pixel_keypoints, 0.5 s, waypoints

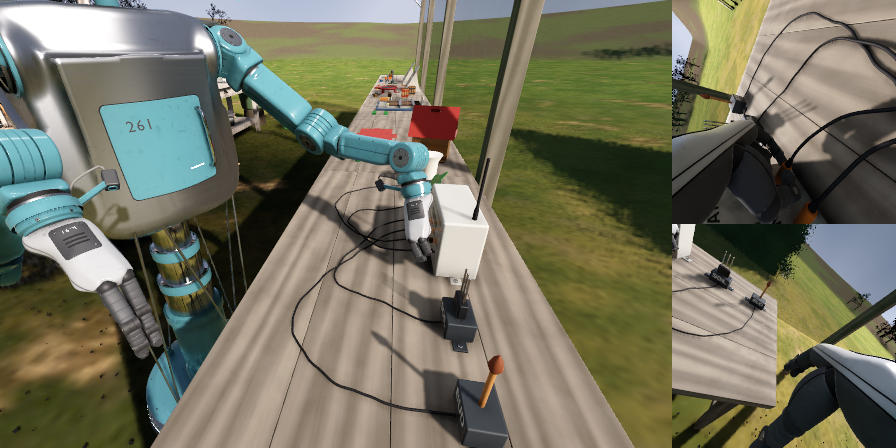R -267 122 395, 1 87 49, 80 29 -53, 96, tips 15 -12 123, 21 106 124, 4 106 125. L 206 68 711, 41 72 56, 19 -66 72, 2, tips 19 -34 106, 19 -57 108, 7 -45 63. Base. Camera 450, -1 -87 -49

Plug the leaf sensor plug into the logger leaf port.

R254522500 L579483502593538498594545506t503476484i506525480m500500500 B500500500
